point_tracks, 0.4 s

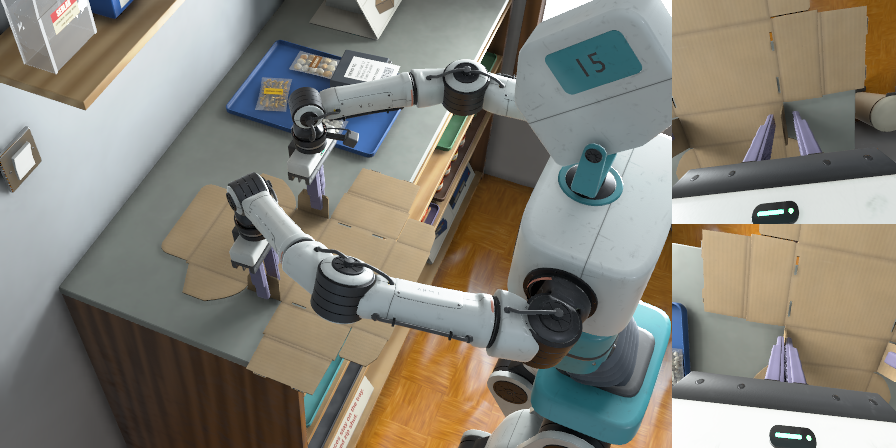R -38 -47 1870, 7 66 75, -41 70 -58, 2. L -132 116 1738, 8 65 76, -40 71 -57, 34. Base. Camera 2309, -1 -64 -77
0: (311.9, 159.4, 1.781)
1: (319.1, 196.8, 1.877)
2: (314.8, 204.0, 1.864)
10: (258.7, 243.6, 1.647)
11: (261.1, 293.1, 1.723)
12: (273.4, 272.4, 1.754)
base: (0.000, 0.000, 0.000)

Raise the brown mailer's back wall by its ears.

0: (318.8, 161.5, 1.775)
1: (320.6, 197.0, 1.875)
2: (316.5, 203.7, 1.863)
10: (261.6, 243.9, 1.645)
11: (264.3, 293.7, 1.720)
12: (276.6, 272.9, 1.751)
